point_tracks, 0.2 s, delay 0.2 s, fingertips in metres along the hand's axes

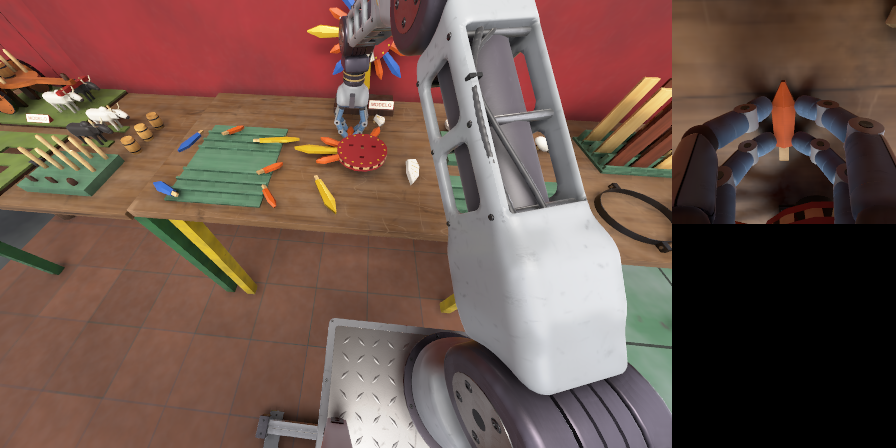R 49 -313 748, 0 56 83, 100 8 -5, 18, tips 19 -17 147, 18 17 147, -18 15 147, -18 -15 147. Base. Camera 1299, 0 -56 -83
0: (351.9, 91.8, 0.649)
1: (343.8, 128.9, 0.749)
2: (355.3, 129.6, 0.747)
3 thumb: (0.019, -0.017, 0.147)
4 index: (0.018, 0.017, 0.147)
5 middle: (-0.018, 0.015, 0.147)
6 ring: (-0.018, -0.015, 0.147)
base: (0.000, 0.000, 0.000)

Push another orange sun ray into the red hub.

0: (352.0, 90.2, 0.645)
1: (346.6, 127.9, 0.745)
2: (352.6, 128.3, 0.744)
3 thumb: (0.019, -0.009, 0.144)
4 index: (0.018, 0.006, 0.143)
5 middle: (-0.018, 0.006, 0.143)
6 ring: (-0.018, -0.007, 0.143)
